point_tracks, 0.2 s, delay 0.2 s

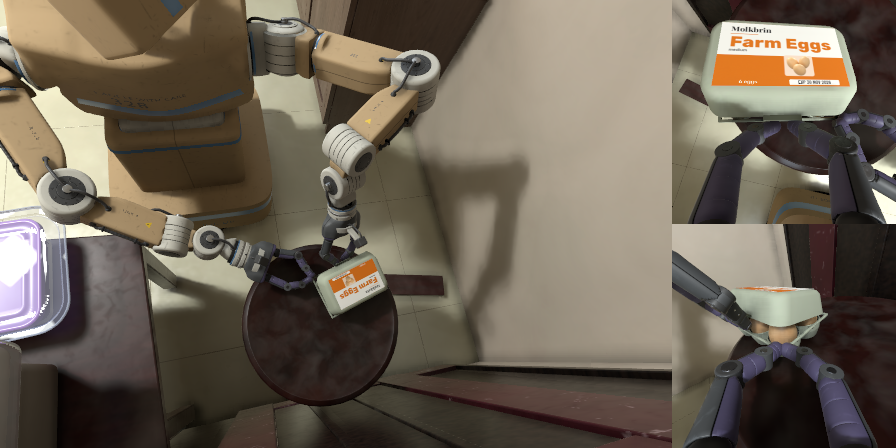R -67 125 901, 90 35 27, -33 94 -14, 0, tips 0 -9 146, 0 3 146. L 9 81 908, -2 72 69, -84 37 -40, 6, tips 0 12 146, 0 -11 146. Camera 1387, 16 -33 -93
0: (257.7, 259.6, 0.869)
1: (307.9, 272.3, 0.903)
2: (305.0, 280.5, 0.900)
3: (0.000, -0.009, 0.146)
4: (0.000, 0.003, 0.146)
10: (340.5, 220.6, 0.825)
11: (334.3, 259.8, 0.903)
12: (343.7, 255.2, 0.914)
13: (0.000, 0.012, 0.146)
14: (0.000, -0.011, 0.146)

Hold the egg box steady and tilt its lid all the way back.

0: (257.6, 259.9, 0.869)
1: (307.8, 272.5, 0.903)
2: (304.8, 280.9, 0.901)
3: (0.000, -0.005, 0.144)
4: (0.000, 0.001, 0.145)
10: (348.6, 223.8, 0.787)
11: (341.9, 265.0, 0.864)
12: (351.6, 260.2, 0.874)
